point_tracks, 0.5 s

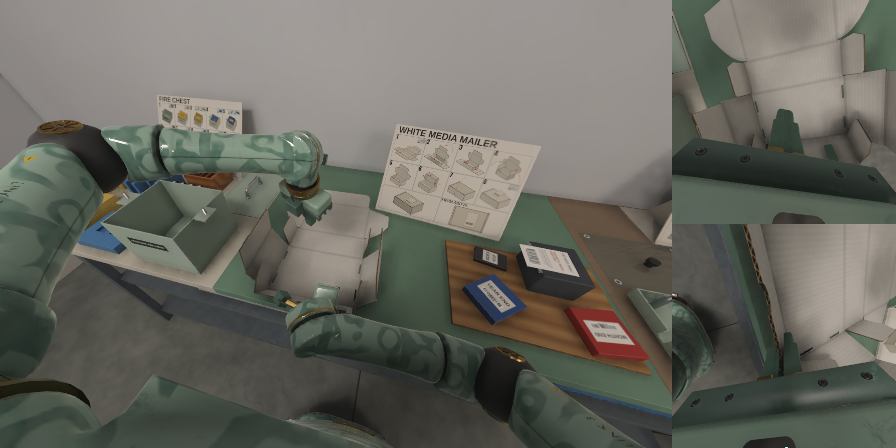R -17 201 549, 8 20 98, 17 -97 19, 3. L -64 -10 566, 1 52 85, 79 52 -33, 0. Base. Head 14 46. Camera 1422, 0 -70 -72
0: (321.2, 314.9, 0.432)
1: (327.1, 309.9, 0.547)
2: (328.7, 300.3, 0.552)
10: (303.2, 187.7, 0.464)
11: (312.6, 220.9, 0.563)
12: (306.6, 216.9, 0.569)
base: (0.000, 0.000, 0.000)
head: (0.251, 0.798)

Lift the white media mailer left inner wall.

0: (324.9, 290.8, 0.448)
1: (328.1, 304.4, 0.550)
2: (329.7, 296.0, 0.559)
10: (309.0, 173.7, 0.536)
11: (313.5, 206.0, 0.634)
12: (310.8, 200.8, 0.644)
head: (0.249, 0.799)
